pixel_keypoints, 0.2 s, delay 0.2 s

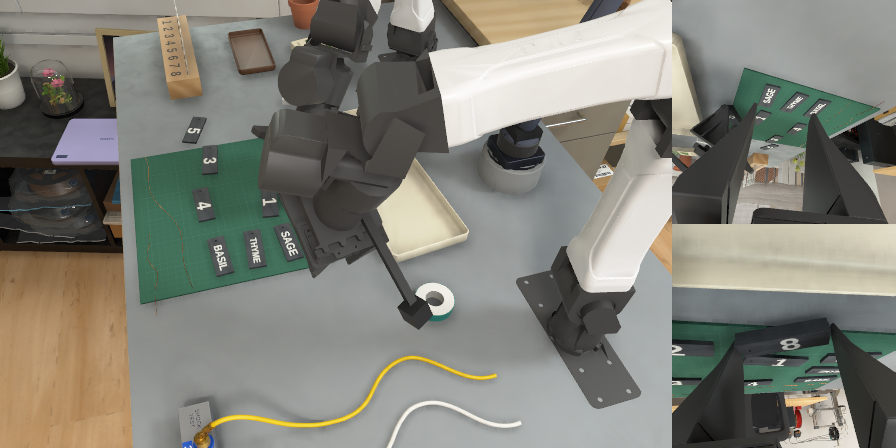R -47 -64 899, -38 83 42, 67 56 -49, 75. L -4 47 659, -28 30 91, -88 31 -37, 44. Camera 640, 1 -67 -74

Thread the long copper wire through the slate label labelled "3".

R498336500454418496486458505
